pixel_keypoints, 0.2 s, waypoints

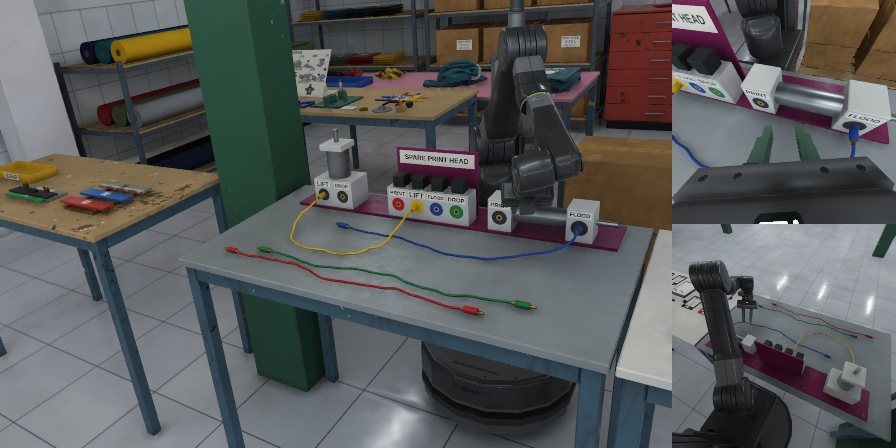R 456 -38 1388, 23 32 92, 97 -1 -24, 32. Base. Camera 684, -11 -91 -40

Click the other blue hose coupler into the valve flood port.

R669443514651472513673469517 B500500500
